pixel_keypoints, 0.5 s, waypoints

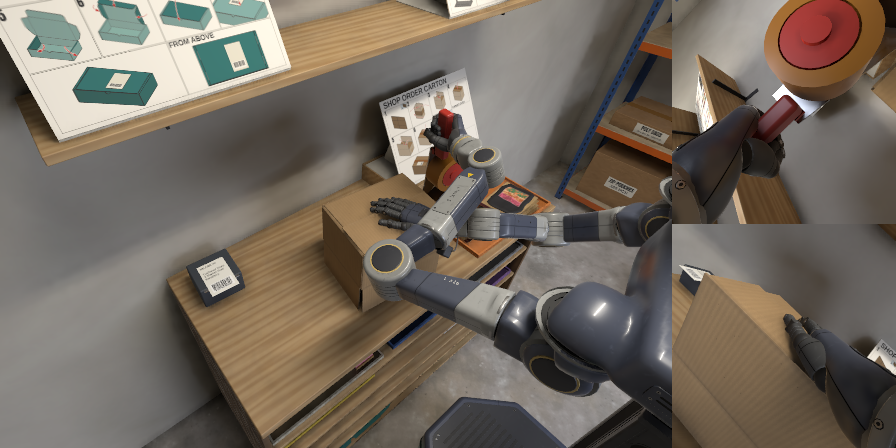R 164 33 1040, -33 48 81, -73 -67 10, 29, tips 56 104 73, 27 143 96, 5 153 101, -17 145 97, -40 123 86. L 215 -236 996, -80 -37 48, -60 49 -63, 0, tips 17 -62 99, 21 -39 73, 5 -35 67, -9 -31 68, -18 -29 81. Base. Camera 932, 0 -71 -70

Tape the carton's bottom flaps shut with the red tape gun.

R582486510566527509556515509t501499502i500500501m500490510r500497504l500499500 L623357452574344459578339458t503482479i499504495m501492503r500499496l501502498 B500500500
